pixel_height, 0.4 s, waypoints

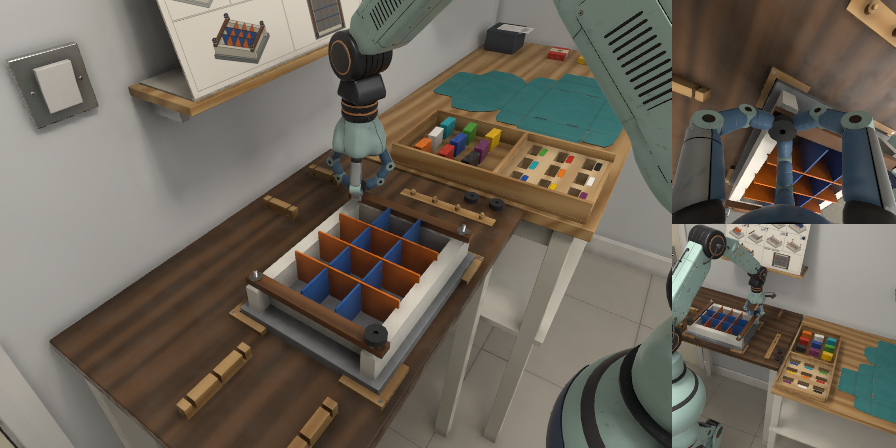R 34 473 712, 1 100 1, 78 0 -63, 22, tips 0 -20 131, 16 10 131, -15 9 131. Base. Camera 554, -1 61 79, 100 2 0

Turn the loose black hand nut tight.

R357189082500500500494t500499500i501500500m499500500 B500500500
